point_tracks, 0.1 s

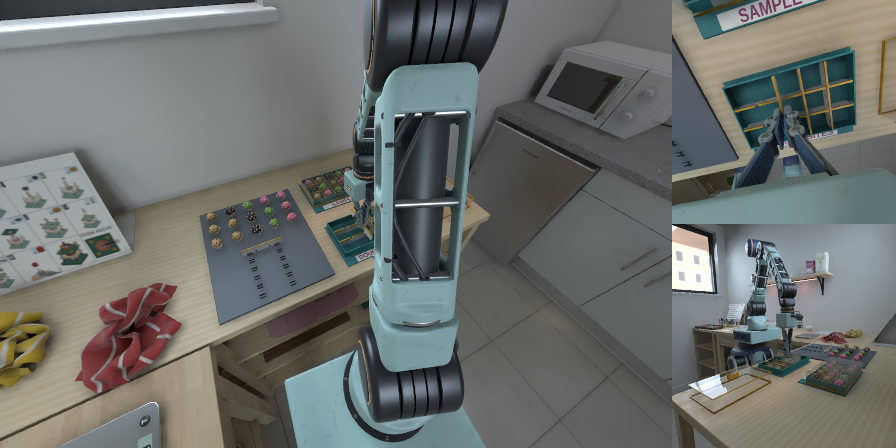R 78 -11 761, 2 65 76, 89 -35 28, 2. Base. Camera 626, 0 -66 -75
0: (363.1, 190.3, 0.670)
1: (357.3, 220.8, 0.758)
2: (363.5, 218.3, 0.764)
base: (0.000, 0.000, 0.000)

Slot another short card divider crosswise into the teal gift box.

0: (362.6, 191.7, 0.674)
1: (356.8, 222.0, 0.761)
2: (362.4, 219.8, 0.767)
